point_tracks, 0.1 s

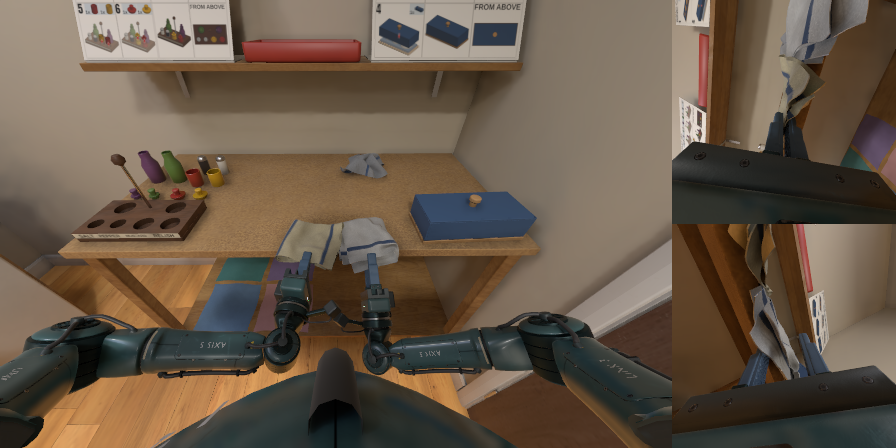R 85 92 562, -5 -93 37, 3 -37 -93, 42. L -71 85 551, 12 -67 73, 1 74 67, 4. Base. Head 0 41. Camera 476, 0 -75 -66
0: (374.2, 310.9, 0.518)
1: (366.8, 262.1, 0.591)
2: (371.1, 256.8, 0.533)
10: (293.7, 302.8, 0.463)
11: (306.8, 260.5, 0.559)
12: (305.8, 254.2, 0.543)
base: (0.000, 0.000, 0.000)
head: (-0.001, 0.720)

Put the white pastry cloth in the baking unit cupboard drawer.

0: (374.1, 308.9, 0.515)
1: (366.8, 260.3, 0.587)
2: (370.6, 254.9, 0.536)
10: (293.7, 302.7, 0.463)
11: (306.7, 260.3, 0.558)
12: (305.8, 254.5, 0.543)
head: (0.001, 0.720)
